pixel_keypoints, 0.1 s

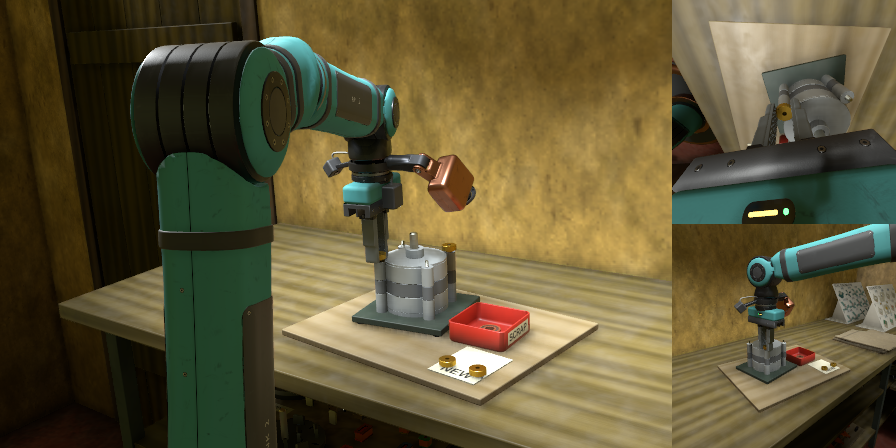R 65 46 1282, 8 96 27, 51 -27 82, 20. Camera 509, -7 -96 -26

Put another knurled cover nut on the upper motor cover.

R536432501535542510546539490
